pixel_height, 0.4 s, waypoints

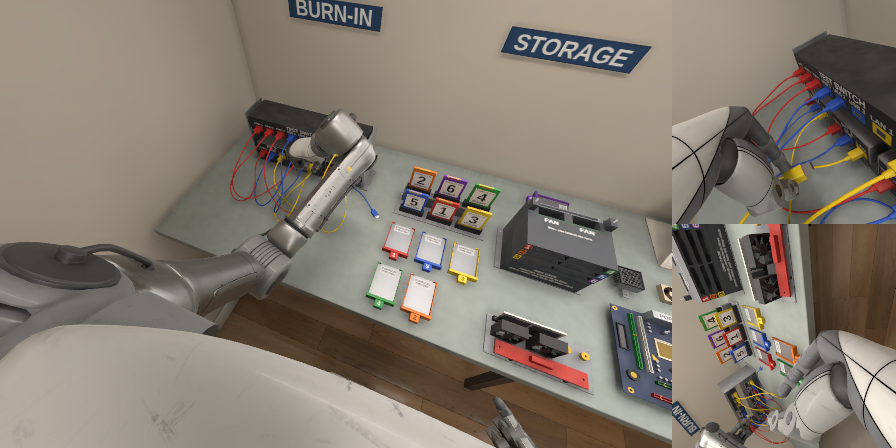R 274 547 9, -43 -32 85, 22 87 44, 9, tips 16 33 135, 16 68 135, 7 47 80, -11 44 71. L -78 581 607, 5 98 17, 92 2 -38, 0, tips 17 -40 133, 18 -64 135, 7 -49 67, -11 -47 60. Base. Head 22 55. Camera 746, 0 82 57, 100 0 0

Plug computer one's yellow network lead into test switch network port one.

R504412199500500500499t500500499i500500500m500500500r500500500 L315160160496500501499t504466483i506536480m500500500r500500500
